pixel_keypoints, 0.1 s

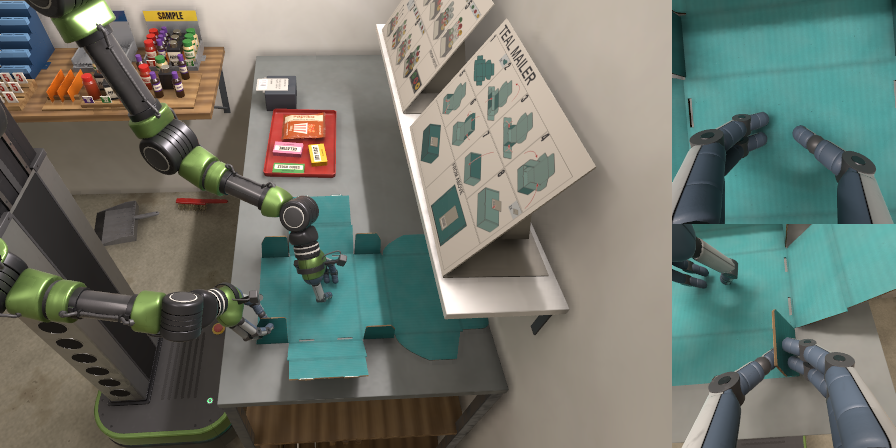R -164 230 1005, 56 51 65, 6 76 -64, 0, tips 0 -9 146, 12 7 146, -12 10 147. L -17 164 1121, 33 58 74, -11 80 -58, 26, tips 0 18 143, 12 -25 147, -12 -25 144. Base. Camera 1806, 2 -64 -77

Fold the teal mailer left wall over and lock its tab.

R391619500429645498429653502t500516492i500489494m500485493 L474562510490611507492584511t500507502i500500500m500500502 B500500500
